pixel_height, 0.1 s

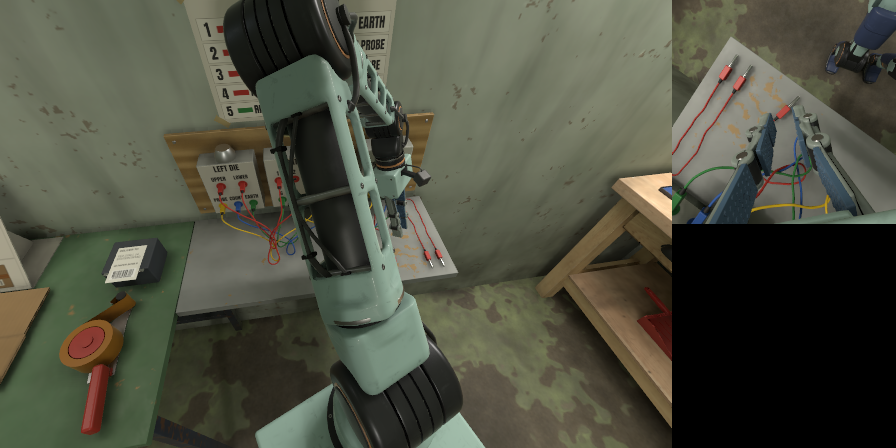R 164 568 508, 24 96 -15, -51 0 -86, 23. Camera 748, 0 74 67, 100 0 0

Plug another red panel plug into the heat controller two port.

R399232149500543501500
